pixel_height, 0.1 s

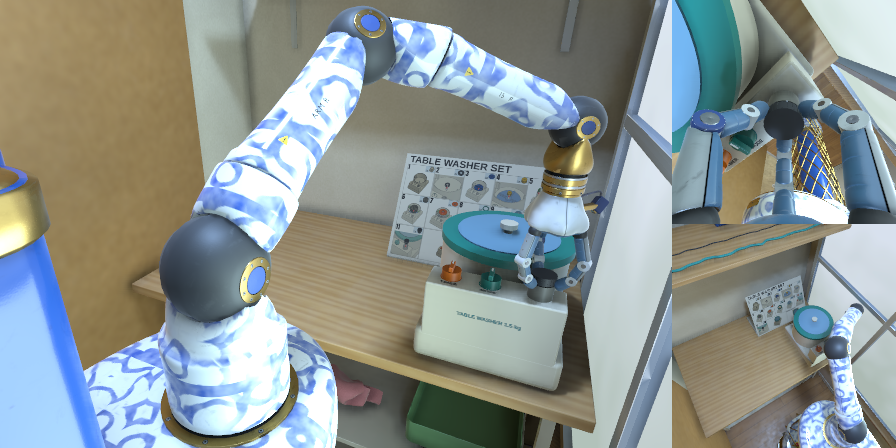R 342 361 623, 0 100 0, -14 0 -99, 34, tips 0 -26 146, 22 12 146, -20 12 146. Base. Camera 569, 0 39 92, 100 0 0

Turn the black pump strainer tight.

R542276208500508500485t500512495i483492492m515490492 B500500500
